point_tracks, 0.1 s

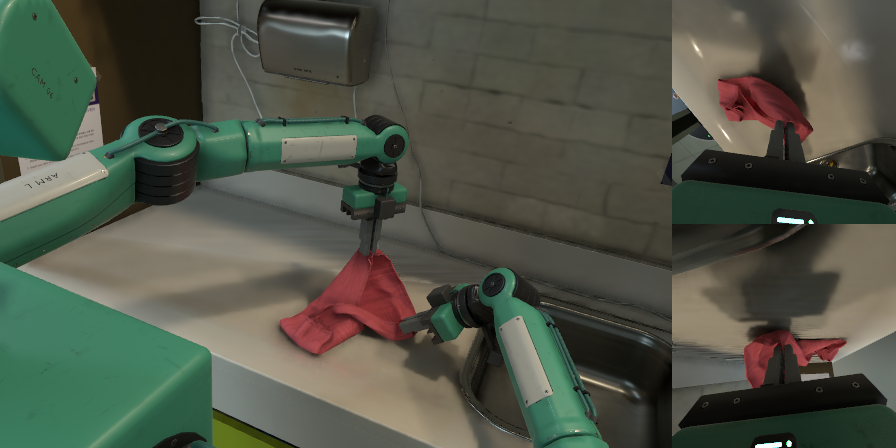R 132 182 969, -65 34 68, -56 40 -73, 3. L 60 44 1001, -9 90 42, 87 -13 47, 4. Camera 606, 8 -90 -42
0: (461.8, 308.5, 0.887)
1: (410.8, 320.2, 0.977)
2: (405.0, 327.1, 0.961)
10: (374.9, 186.5, 0.951)
11: (372.7, 245.5, 1.007)
12: (361.7, 247.4, 0.996)

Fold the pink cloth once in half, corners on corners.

0: (464.2, 289.4, 0.878)
1: (412.2, 306.9, 0.964)
2: (408.2, 315.9, 0.946)
10: (369.3, 179.1, 0.951)
11: (368.0, 239.1, 1.005)
12: (355.7, 240.1, 0.996)
